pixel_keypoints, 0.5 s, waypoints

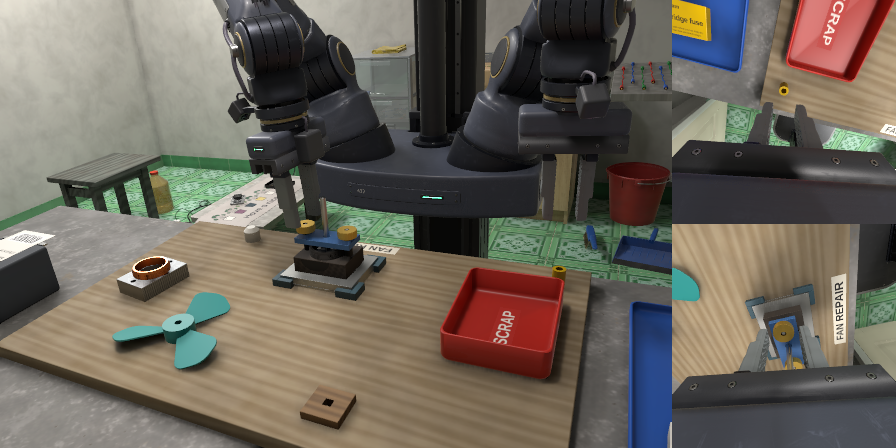R -46 -16 744, 16 92 36, 57 -38 72, 36. L 271 -19 641, 9 92 39, -96 -4 29, 26. Base. Camera 386, -9 -91 -40

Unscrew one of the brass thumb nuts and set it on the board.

R445354503443483542481480465 L734325500 B500500500
